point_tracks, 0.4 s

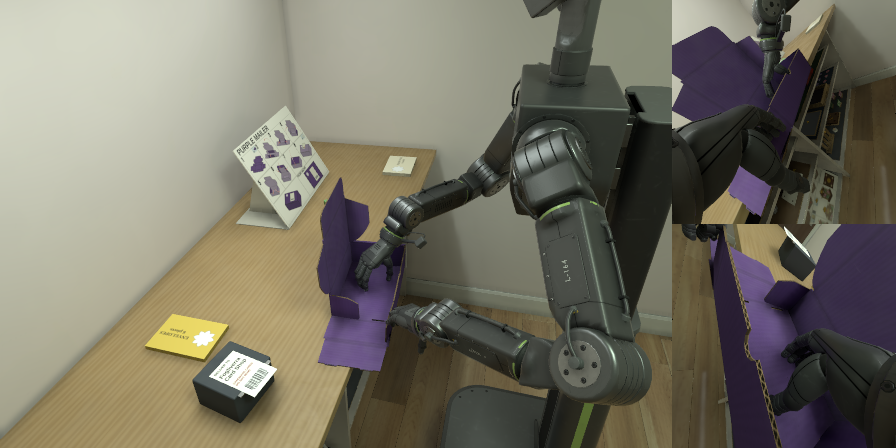R 108 154 1285, 5 85 53, -88 29 -38, 60, tips 13 3 104, 17 76 105, 3 76 105, -11 76 102, -23 78 91. L 166 245 1078, -2 73 68, 42 63 -66, 70, tips 13 2 105, 18 -80 106, 3 -80 105, -10 -81 102, -24 -82 89. Base. Camera 1629, -7 -85 -53
0: (375.6, 243.6, 1.222)
1: (388.6, 276.2, 1.300)
2: (363.1, 286.2, 1.270)
3: (0.013, 0.003, 0.104)
4: (0.017, 0.076, 0.105)
5: (0.003, 0.076, 0.105)
6: (-0.011, 0.076, 0.102)
7: (-0.023, 0.078, 0.091)
10: (417.4, 299.9, 0.995)
11: (420.8, 349.7, 1.048)
12: (399.7, 318.2, 1.107)
13: (0.013, 0.002, 0.105)
14: (0.018, -0.080, 0.106)
15: (0.003, -0.080, 0.105)
16: (-0.010, -0.081, 0.102)
17: (-0.024, -0.082, 0.089)
base: (0.000, 0.000, 0.000)

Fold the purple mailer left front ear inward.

0: (375.5, 245.9, 1.226)
1: (389.1, 278.1, 1.304)
2: (363.7, 288.4, 1.275)
3: (0.016, 0.005, 0.104)
5: (0.004, 0.078, 0.106)
10: (383.4, 282.9, 1.067)
11: (396.8, 334.0, 1.099)
12: (374.1, 311.4, 1.166)
14: (0.018, -0.080, 0.105)
17: (-0.024, -0.081, 0.090)
